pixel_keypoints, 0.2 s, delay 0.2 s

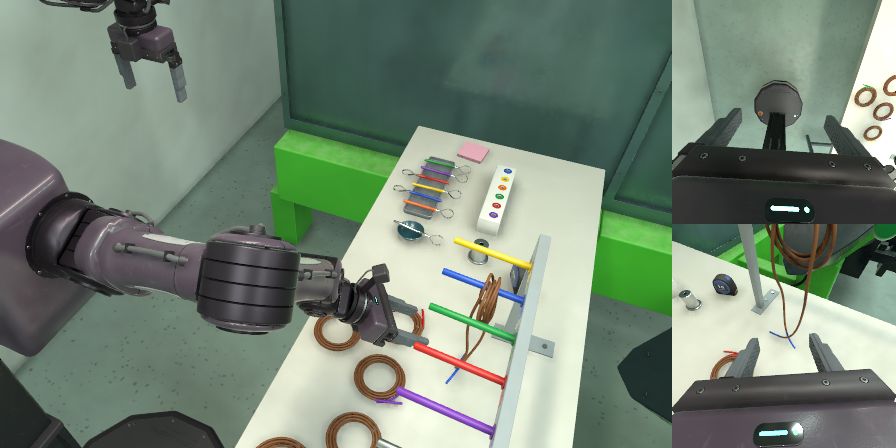R 144 186 966, 83 35 44, 14 62 -77, 66. L -349 -262 1020, 0 71 70, 92 28 -28, 110. Camera 993, 0 -71 -70

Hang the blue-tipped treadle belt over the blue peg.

R535654519582641521594714513 L304206500
